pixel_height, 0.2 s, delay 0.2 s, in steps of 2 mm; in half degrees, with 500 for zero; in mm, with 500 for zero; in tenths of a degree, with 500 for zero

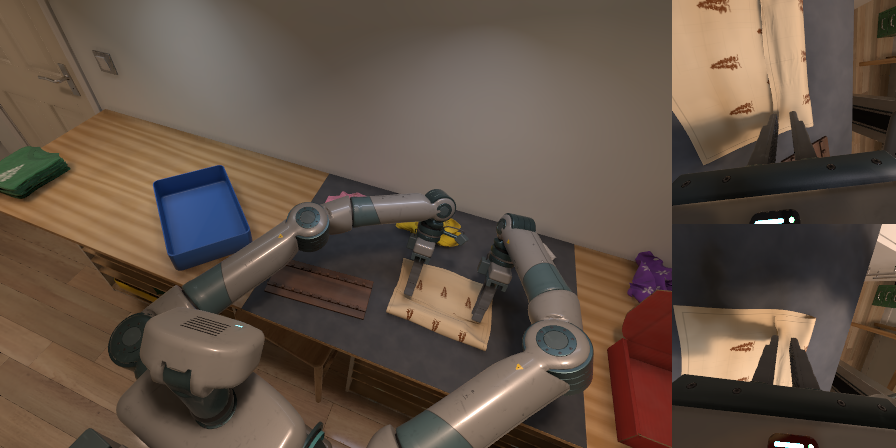R 415 875 475, -18 90 -40, -36 -44 -82, 19. L 241 875 552, -18 90 -40, -35 -44 -83, 20. Base. Camera 1820, 3 74 67, 100 -3 0

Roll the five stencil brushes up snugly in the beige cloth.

R477312474502500499500 L409287474502500499500
